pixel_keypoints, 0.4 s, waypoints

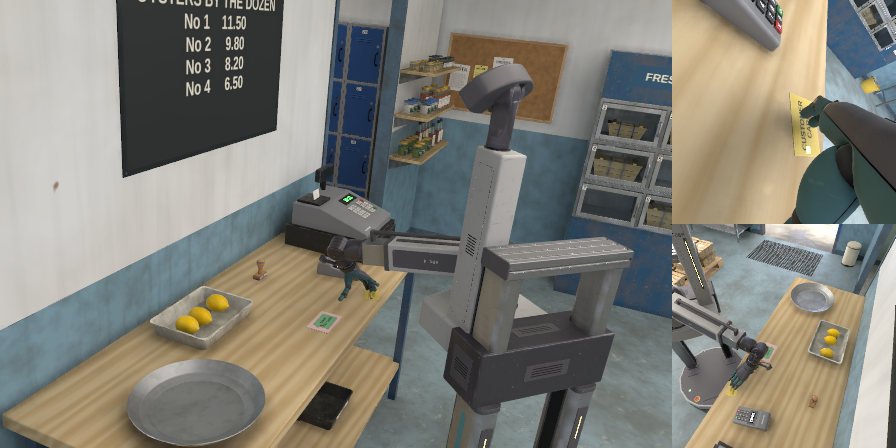R 70 270 2127, 0 99 13, 65 -10 75, 93, tips 14 -36 105, 21 130 99, 4 132 103, -12 132 100, -32 124 76. Camera 1895, 9 -93 -35

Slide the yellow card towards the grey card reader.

R518564500509617500527608500t500500500i500500499m500500500r500500499l500500500
